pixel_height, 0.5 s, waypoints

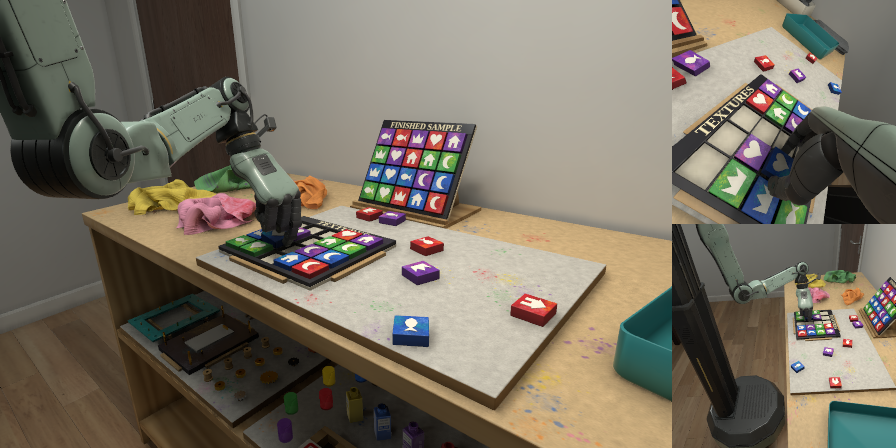R -130 292 814, -11 97 19, 72 21 -66, 25, tips 20 25 148, 20 85 150, 8 53 80, -13 50 71. Base. Camera 348, -2 33 94, 100 5 0

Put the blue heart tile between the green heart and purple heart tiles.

R276232053499501499485t500506499i501494499m500500500r500500500 B500500500
